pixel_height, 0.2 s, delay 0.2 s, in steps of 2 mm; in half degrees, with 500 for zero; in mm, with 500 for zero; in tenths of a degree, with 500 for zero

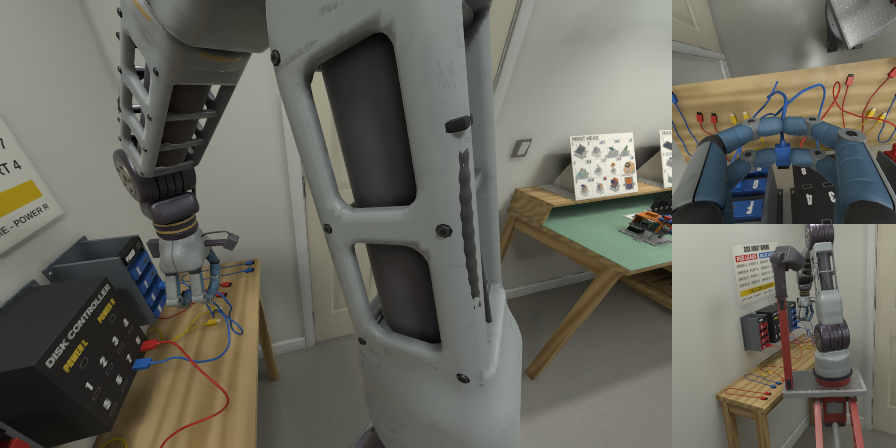R -263 363 334, -1 100 -2, 16 -1 -99, 0, tips 19 -8 131, 18 5 130, -18 12 129, -18 -15 130. Base. Camera 1414, 0 51 86, 100 0 0

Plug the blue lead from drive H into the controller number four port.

R169323509496491503501t500518486i500474478m500476483r500526482 B500500500
